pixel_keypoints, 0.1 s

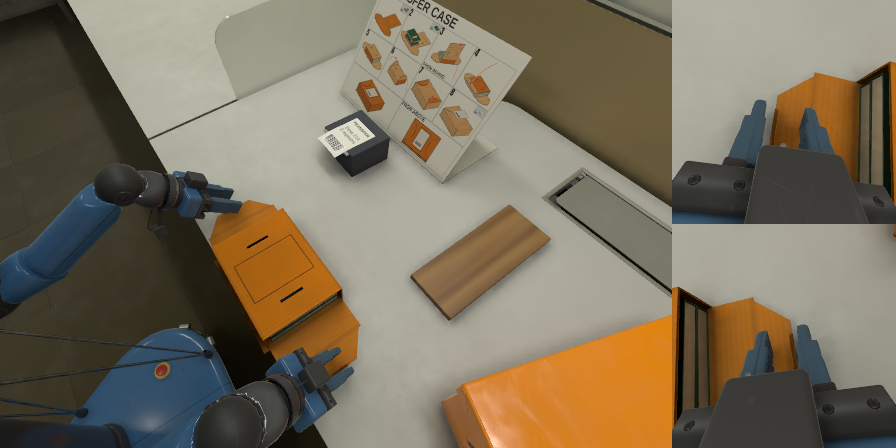R 3 238 593, 57 -2 82, 56 74 -38, 28. L -235 -53 786, 64 7 76, 56 64 -53, 37. Base. Camera 1416, -3 -53 -85

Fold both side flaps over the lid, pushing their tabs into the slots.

R456762500494692503513736499 L341451512399473508390451509 B500500500
